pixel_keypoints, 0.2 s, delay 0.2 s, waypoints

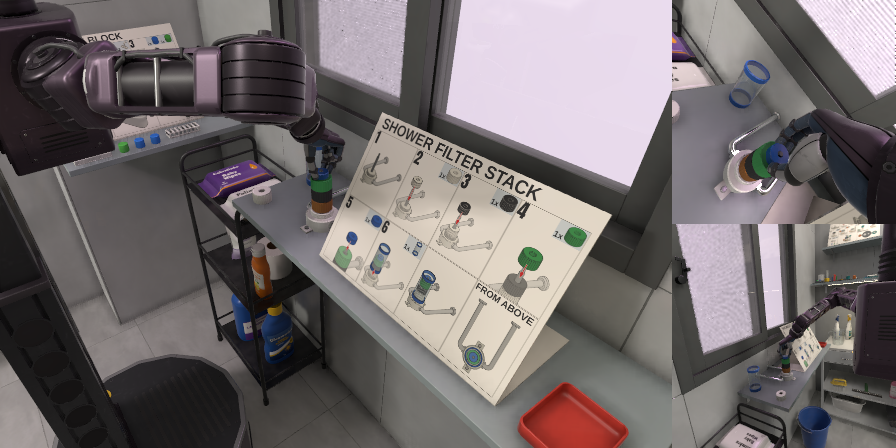R -31 -108 938, 0 82 58, 57 -47 67, 22, tips 13 23 104, 20 58 105, 5 57 105, -8 33 49, -18 33 44. Base. Camera 587, -1 -81 -58

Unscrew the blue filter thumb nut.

R483336500484424504485414497t502519494i499490497m500491497r500501499l500501500 B500500500
